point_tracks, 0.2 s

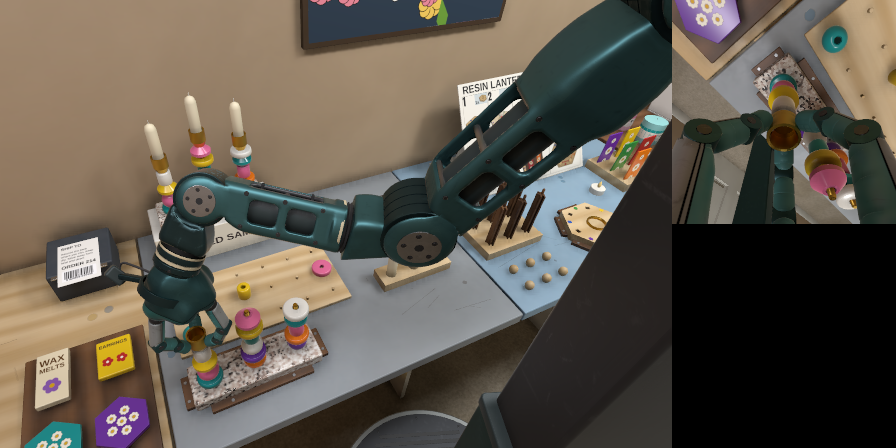R -212 170 652, -2 73 69, 66 -50 55, 24, tips 0 -20 152, 18 10 152, -18 10 152. Base. Camera 730, 3 -73 -68
0: (176.6, 285.1, 0.570)
1: (182.7, 344.5, 0.640)
2: (207.4, 325.5, 0.664)
3: (0.000, -0.020, 0.152)
4: (0.018, 0.010, 0.152)
5: (-0.018, 0.010, 0.152)
base: (0.000, 0.000, 0.000)

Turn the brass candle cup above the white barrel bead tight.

0: (177.6, 284.6, 0.570)
1: (185.4, 337.5, 0.648)
2: (205.7, 332.0, 0.655)
3: (0.000, -0.008, 0.146)
4: (0.005, 0.003, 0.144)
5: (-0.004, 0.002, 0.145)
